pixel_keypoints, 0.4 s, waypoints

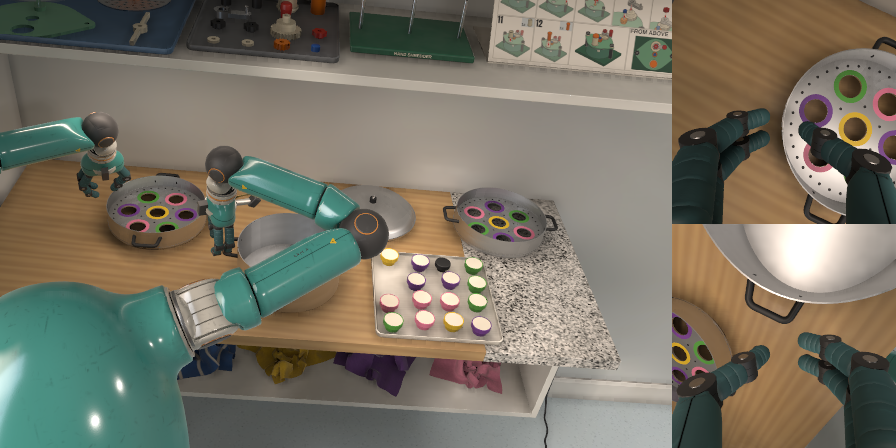R -258 35 1504, -19 63 75, 38 75 -54, 25, tips 0 -22 145, 12 21 146, -12 21 146. L -540 -85 1618, -25 46 85, 92 -16 36, 26, tips 0 22 145, 12 -21 146, -12 -21 146. Base. Camera 1097, 10 -79 -61

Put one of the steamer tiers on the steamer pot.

R379442544368482540384502548t500500500i500500500m500500500 L268410506280449505260453505t500500501i500500500m500500500 B500500500
